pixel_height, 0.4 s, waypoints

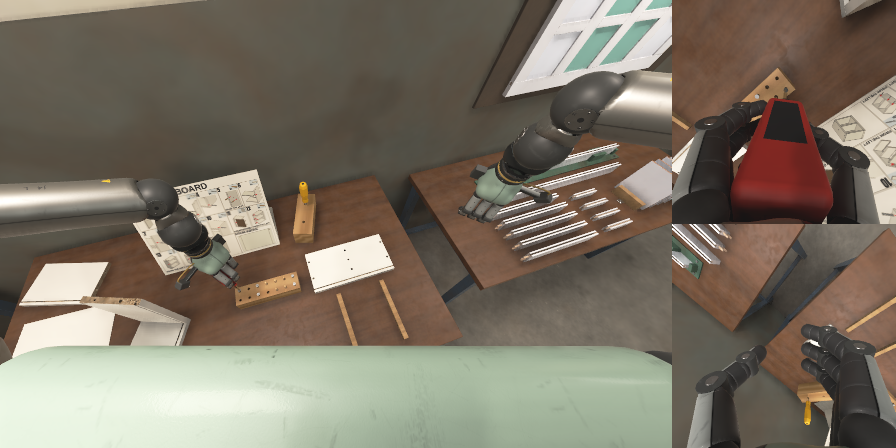R 352 492 379, 7 97 25, -44 25 -86, 40, tips 0 -30 145, 23 28 146, 0 28 146, -23 27 146. L -316 661 259, 2 100 -1, -88 2 47, 35, tips 0 25 144, 23 -26 146, 0 -27 147, -23 12 137. Base. Head 0 57. Camera 854, 0 84 54, 100 0 0

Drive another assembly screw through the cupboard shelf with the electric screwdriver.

R474201362500500500501t500500500i500501500m500500500r500500500 L223271199499499500486t500463481i500526491m500530489r500500500 B500500499
